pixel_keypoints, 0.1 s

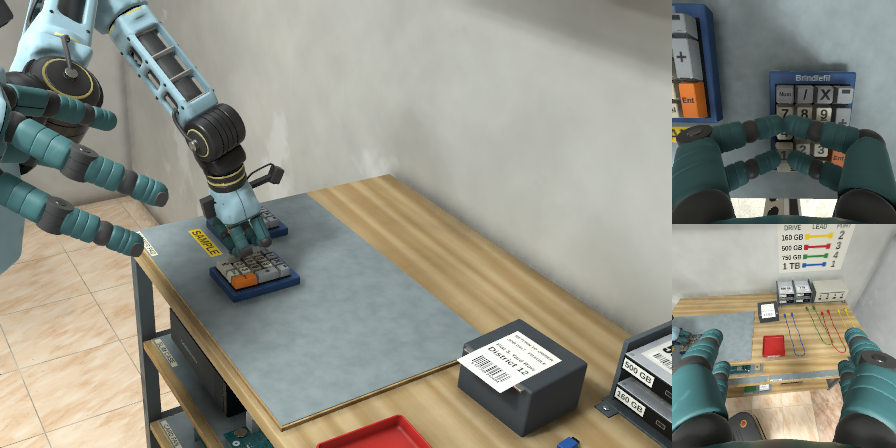R -157 -34 555, 76 26 60, 46 45 -77, 112, tips 19 -66 131, 19 66 131, -19 66 131, -19 -66 131. L -144 45 1285, 14 81 58, 52 43 -73, 0, tips 19 6 109, 19 -7 108, -19 -10 109, -19 11 109. Base. Camera 705, 5 -88 -48

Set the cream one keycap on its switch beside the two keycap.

R115338500 L394455503413551503407542503t500499499i500501499m500503498r500498498 B500500500
